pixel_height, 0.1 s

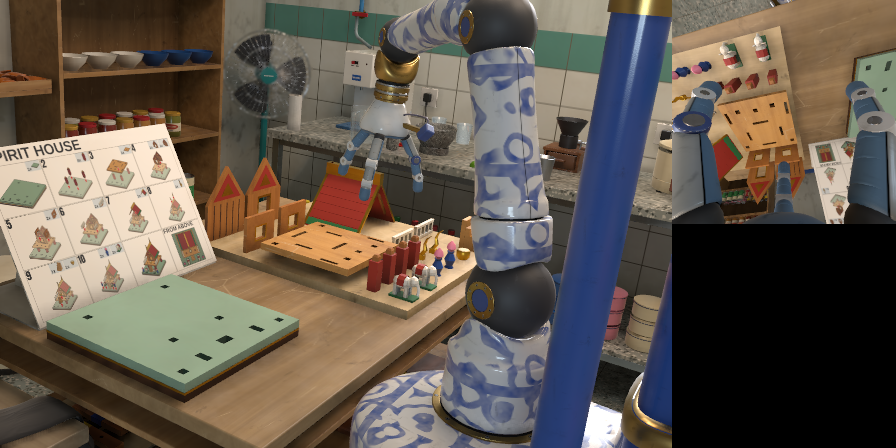R 96 322 1274, -8 100 3, -97 -6 -25, 142, tips 0 -82 147, 71 41 147, -71 41 147. Base. Camera 555, 2 30 95, 100 -8 0

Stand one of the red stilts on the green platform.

R382182228501505501500 B500500500
